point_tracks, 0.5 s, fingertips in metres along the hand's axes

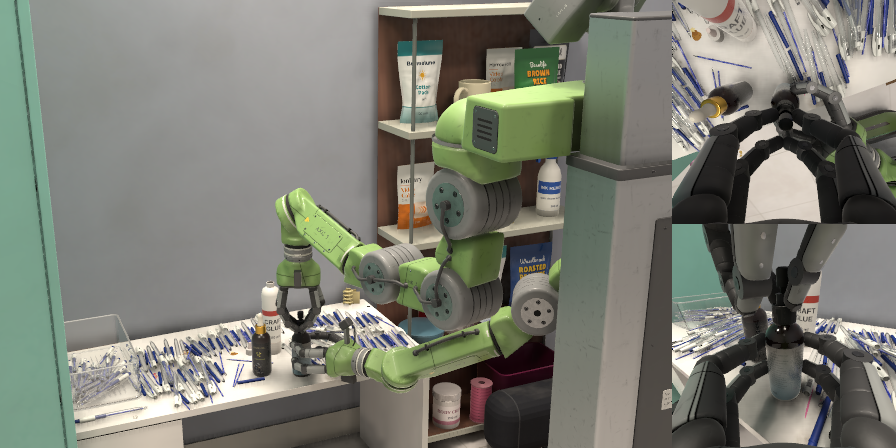R -72 272 1872, -80 -8 59, 59 -25 77, 34, tips 19 -24 145, 18 26 146, -18 26 145, -18 -24 145. L -78 212 1838, 1 95 30, 100 -1 -1, 12, tips 18 15 146, 18 -13 146, -18 -6 146, -18 6 146. Camera 867, -1 -96 -29
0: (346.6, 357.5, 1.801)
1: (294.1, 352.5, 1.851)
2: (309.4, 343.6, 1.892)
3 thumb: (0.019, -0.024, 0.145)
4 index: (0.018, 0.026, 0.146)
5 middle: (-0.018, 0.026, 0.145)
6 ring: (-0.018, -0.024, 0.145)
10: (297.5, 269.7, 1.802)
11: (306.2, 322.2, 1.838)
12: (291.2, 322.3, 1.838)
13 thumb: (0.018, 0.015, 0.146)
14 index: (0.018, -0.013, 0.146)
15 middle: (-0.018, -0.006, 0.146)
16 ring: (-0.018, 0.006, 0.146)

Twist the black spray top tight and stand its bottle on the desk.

0: (346.3, 357.6, 1.801)
1: (296.0, 351.4, 1.856)
2: (307.0, 344.8, 1.886)
3 thumb: (0.018, 0.009, 0.129)
4 index: (0.018, -0.021, 0.119)
5 middle: (-0.018, -0.021, 0.119)
6 ring: (-0.018, 0.023, 0.119)
10: (290.3, 272.6, 1.815)
11: (293.8, 326.8, 1.840)
12: (289.8, 323.6, 1.857)
13 thumb: (0.018, 0.004, 0.142)
14 index: (0.018, 0.001, 0.141)
15 middle: (-0.018, 0.004, 0.141)
16 ring: (-0.018, -0.004, 0.141)
